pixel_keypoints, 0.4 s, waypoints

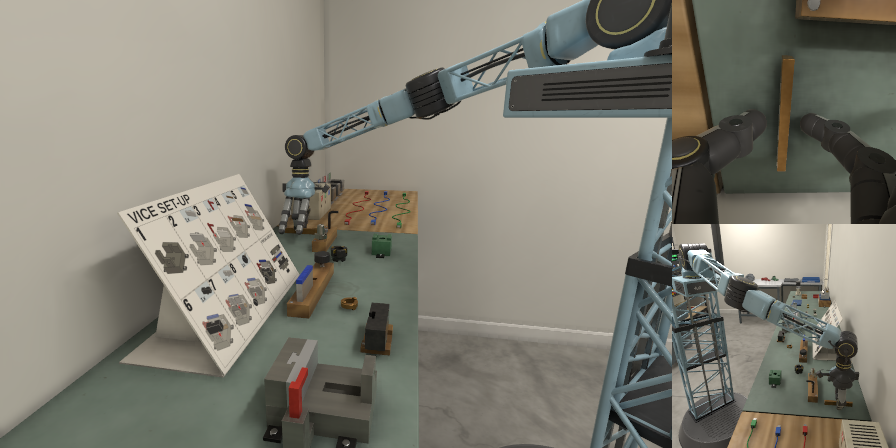R -125 7 1396, -1 98 21, -20 21 -96, 31, tips 0 -29 176, 30 125 157, 0 26 178, -30 122 159. Base. Camera 401, 0 -96 -26

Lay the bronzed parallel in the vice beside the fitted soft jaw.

R464453500465501497462505504t500502500i500500500m500498500r500503497 B500500500
